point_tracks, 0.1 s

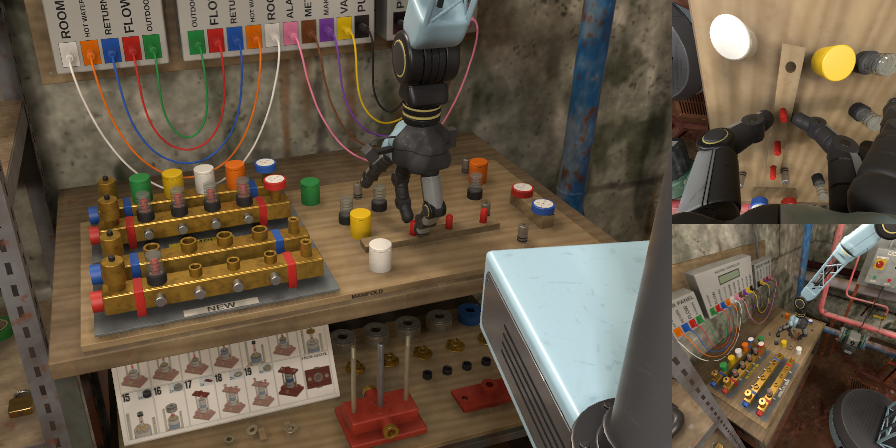R 132 -12 1212, 0 85 52, -40 -48 78, 24, tips 0 -26 176, 30 124 157, 0 22 178, -30 121 161. Camera 630, -2 -88 -48
0: (417.8, 151.2, 1.150)
1: (419.8, 222.0, 1.195)
2: (407.0, 209.6, 1.230)
3: (0.000, -0.026, 0.176)
4: (0.030, 0.124, 0.157)
5: (0.000, 0.022, 0.178)
6: (-0.030, 0.121, 0.161)

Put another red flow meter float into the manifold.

0: (417.5, 155.7, 1.153)
1: (418.3, 225.0, 1.202)
2: (407.9, 214.7, 1.230)
3: (0.000, -0.022, 0.176)
4: (0.030, 0.124, 0.158)
5: (0.000, 0.017, 0.178)
6: (-0.030, 0.125, 0.157)
